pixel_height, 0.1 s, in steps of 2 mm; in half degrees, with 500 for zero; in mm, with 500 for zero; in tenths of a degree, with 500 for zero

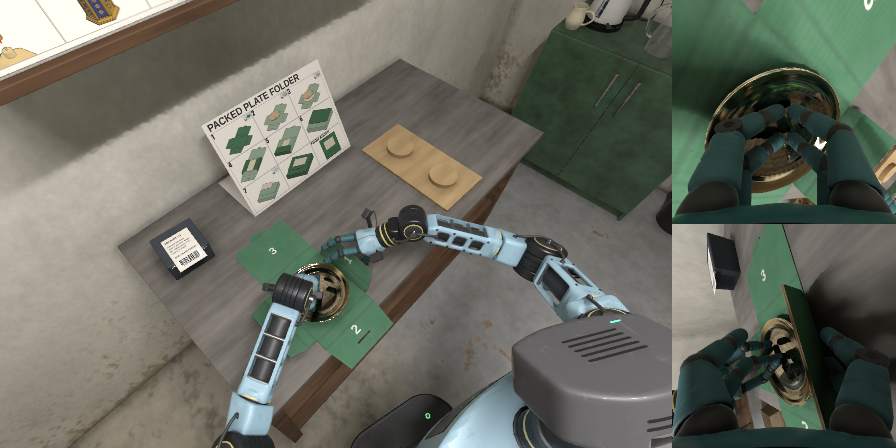R 1 861 478, -80 59 -9, 57 80 20, 75, tips 18 -45 131, 19 46 131, -19 53 130, -19 -45 131. L -75 901 398, 7 91 41, 15 -42 90, 2, tips 19 11 131, 19 -7 130, -19 -7 129, -19 11 131. Base. Camera 1745, 0 83 56, 100 0 0

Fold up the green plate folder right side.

R336257443499501501501t500500500i500500500m500485502r500500500 L308292418499500500516t500500500i500484505m500482506r500500499 B500500500
